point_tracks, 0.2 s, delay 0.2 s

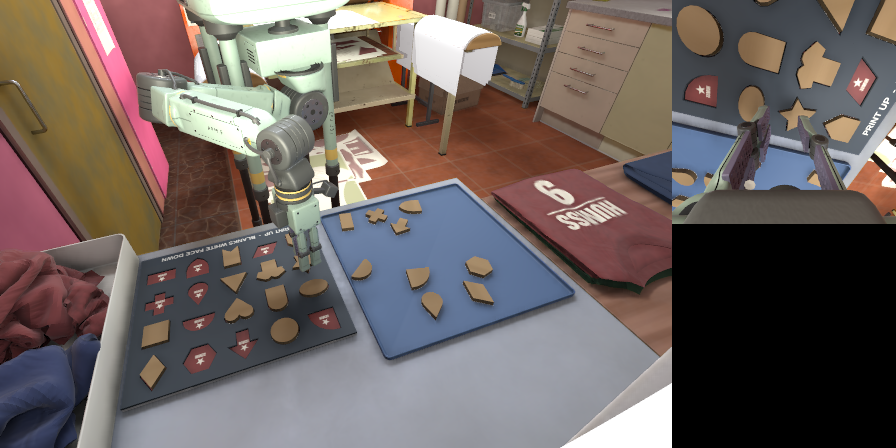R -65 59 697, 5 76 65, -56 -52 65, 36. Base. Camera 558, -5 -76 -65
0: (295.2, 205.2, 0.620)
1: (309.7, 260.2, 0.679)
2: (296.1, 244.6, 0.715)
base: (0.000, 0.000, 0.000)

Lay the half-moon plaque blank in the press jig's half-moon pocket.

0: (352.3, 207.2, 0.619)
1: (365.2, 259.6, 0.683)
2: (342.2, 249.0, 0.709)
